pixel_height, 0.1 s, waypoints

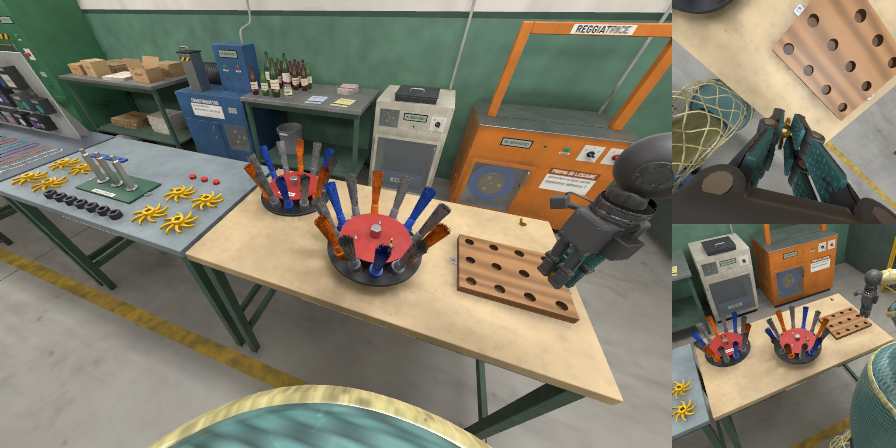R 436 392 297, 0 100 0, 99 0 11, 12. Base. Camera 627, 0 66 75, 100 0 0

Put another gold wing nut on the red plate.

R519249255500487500488 B500500500
